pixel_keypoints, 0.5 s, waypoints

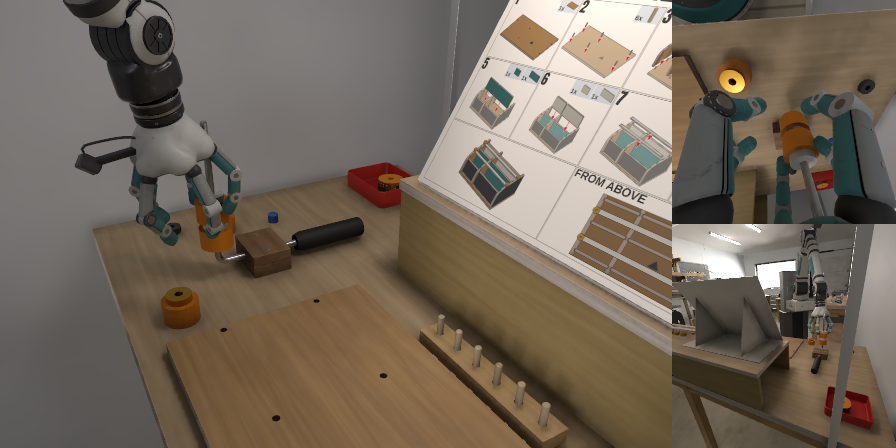R -195 -11 774, 11 79 60, 48 -57 66, 77, tips 0 -46 146, 43 -14 146, 29 37 146, -29 37 146, -43 -14 146. Base. Camera 455, 0 -89 -45

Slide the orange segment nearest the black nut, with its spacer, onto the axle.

R330376498329526494379460501t500494501i506498501m501505501r498505501l494499501 B500500500
